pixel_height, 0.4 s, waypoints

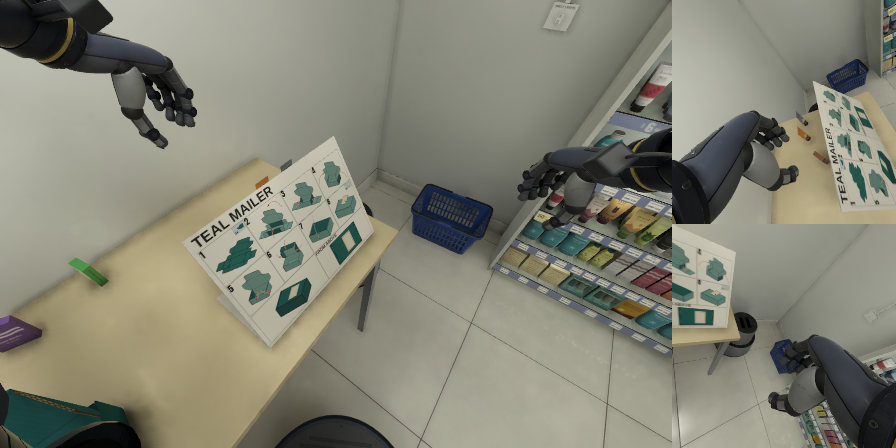R 321 317 309, 0 100 5, -11 -5 99, 47, tips 15 16 124, 21 78 125, 4 78 125, -13 78 121, -27 80 109. L -235 212 367, 2 100 5, -31 5 -95, 39, tips 15 -20 124, 21 -74 125, 4 -74 126, -12 -75 122, -27 -77 109. Base. Head 6 49. Camera 644, 0 75 66, 100 0 0

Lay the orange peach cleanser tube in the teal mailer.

R538207327t500500500m500499501r500500500l500500500 L193124418473463471499t500500500i500500500r500499500l500500500 B500500500 E499499
